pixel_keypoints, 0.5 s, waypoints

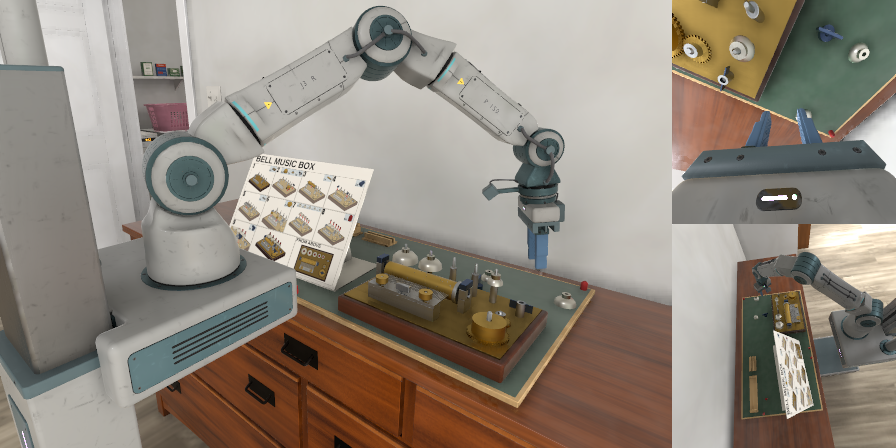R 406 68 845, 13 95 29, 16 -31 94, 38. Base. Camera 462, 0 -95 -31

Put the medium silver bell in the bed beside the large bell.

R725500556739586555726569553 B500500500
